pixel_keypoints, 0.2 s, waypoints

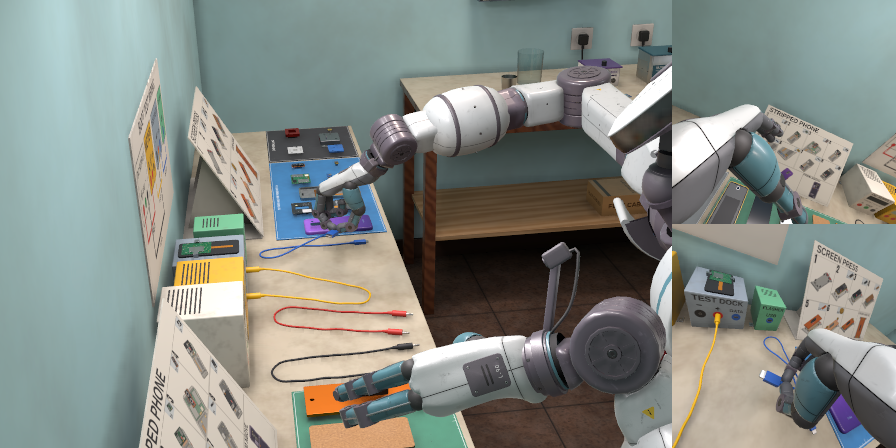R 3 18 1910, -3 96 29, -87 -17 46, 0, tips 24 48 133, 28 66 135, 9 56 80. L 75 174 963, -40 23 89, 86 -25 45, 119, tips 21 14 152, 30 -130 154, 6 -130 154. Base. Camera 891, -3 -90 -42

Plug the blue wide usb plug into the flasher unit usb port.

R500433499500512500494508502t501508495i501492496m500500499 L621716500 B500500500
